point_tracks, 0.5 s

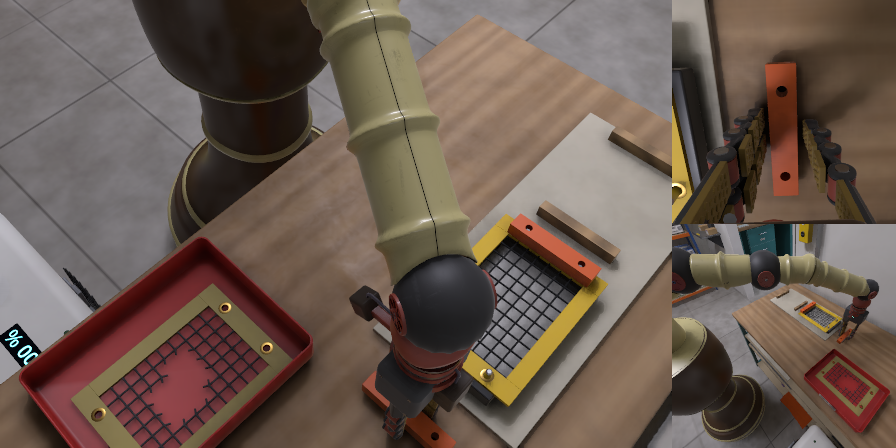R 84 218 764, -1 56 83, -69 60 -41, 35. Base. Camera 1580, 0 -56 -83
0: (419.5, 372.6, 0.664)
1: (422.8, 394.0, 0.775)
2: (392.3, 428.0, 0.753)
base: (0.000, 0.000, 0.000)

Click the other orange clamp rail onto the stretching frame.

0: (419.1, 372.3, 0.665)
1: (412.9, 404.3, 0.769)
2: (401.8, 416.7, 0.761)
